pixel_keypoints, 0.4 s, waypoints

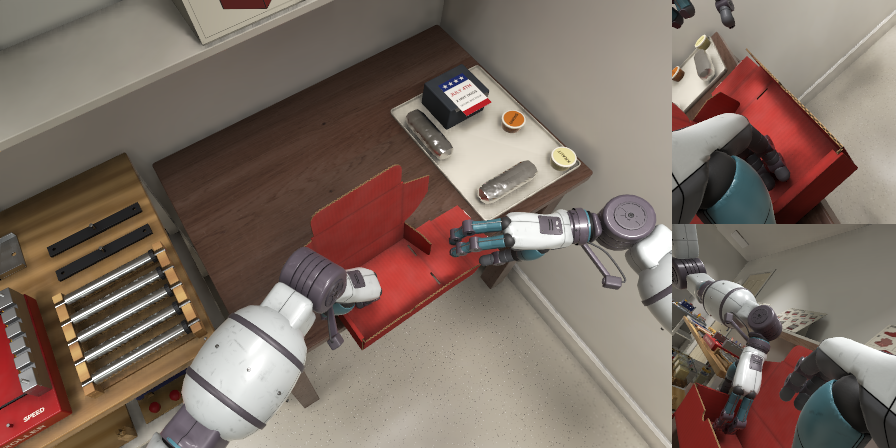R 259 55 911, -65 32 69, -76 -30 -57, 69, tips 21 14 153, 30 104 154, 6 104 155. L 16 169 999, -25 45 86, -86 31 -42, 58, tips 21 -19 153, 30 -97 155, 5 -97 154. Base. Camera 1754, -5 -46 -89

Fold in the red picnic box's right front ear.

R719555542670581538647557547t500501500i500497500m500497500 L526593517491635512525612516t500502500i500498500m500498500 B500500500
